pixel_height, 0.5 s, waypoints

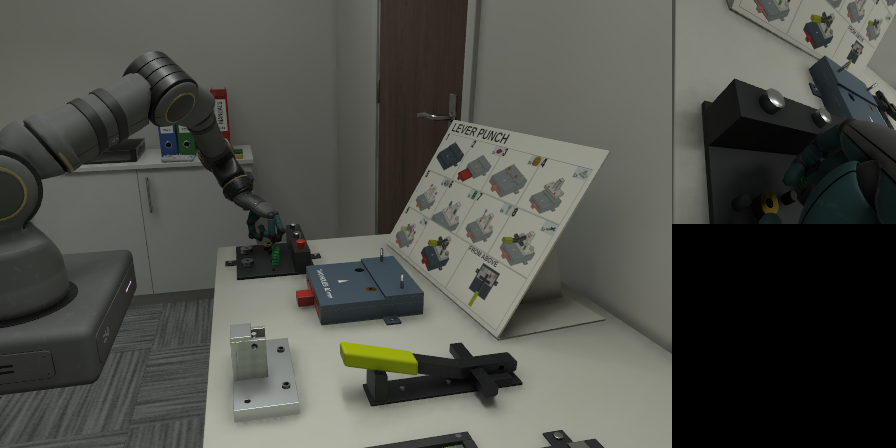R -152 364 998, 4 100 -3, 83 -5 -56, 15, tips 14 20 90, 14 58 91, 5 36 62. Base. Camera 385, 0 31 95, 100 1 0

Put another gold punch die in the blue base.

R267250005500500500499t500501500i500500500m500500500 B500500500
